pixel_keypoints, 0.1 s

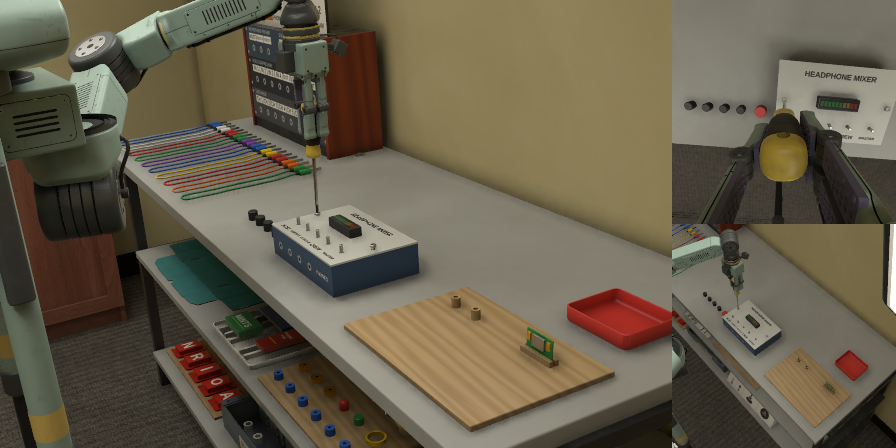R -46 -174 1510, 8 94 34, 52 25 -82, 30. Base. Camera 576, -8 -94 -34

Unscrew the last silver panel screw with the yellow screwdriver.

R468250499473348498474356501
